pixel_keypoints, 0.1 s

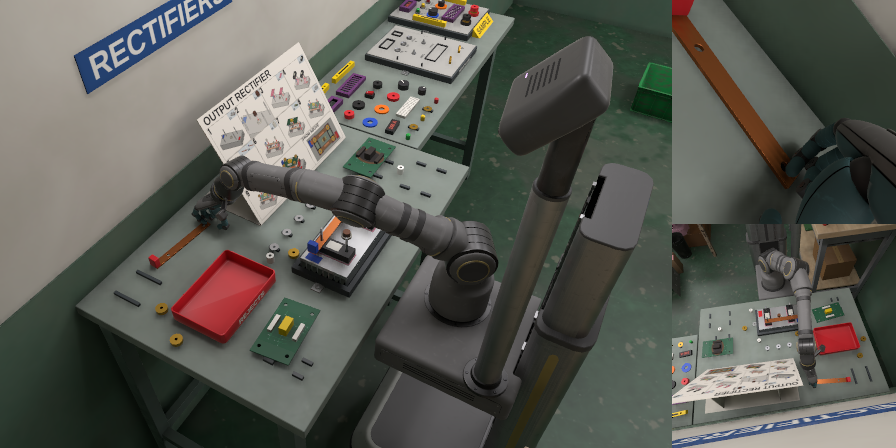R -304 7 1444, 7 73 68, -91 -24 35, 19, tips 13 18 91, 14 62 92, 5 36 62. Base. Camera 1032, 0 -71 -71

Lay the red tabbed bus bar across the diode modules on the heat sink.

R372453498389510498379506497t500500500i500500501m500500500
